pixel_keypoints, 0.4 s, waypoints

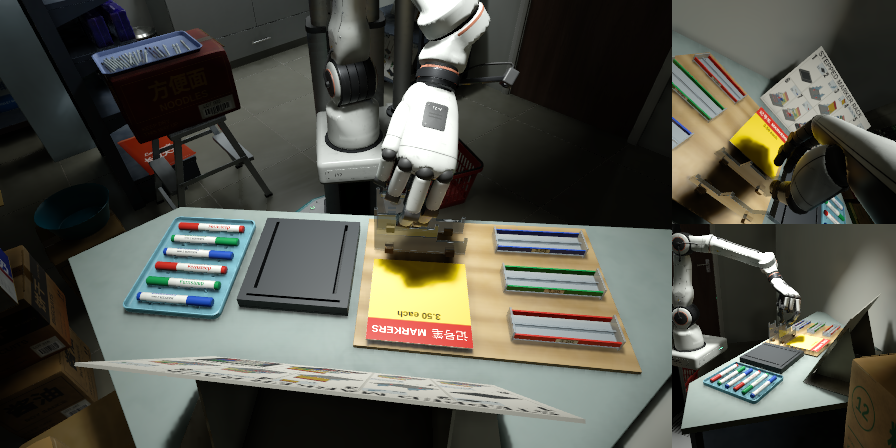R 126 -28 706, -19 68 71, -14 69 -71, 23, tips 22 44 177, 34 89 178, 9 88 178, -14 57 94, -30 55 85. Base. Camera 593, -7 -72 -69

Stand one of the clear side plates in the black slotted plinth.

R595433559571495553571523550t500500500i500500500m500500500r500500500l500500500 B500500500
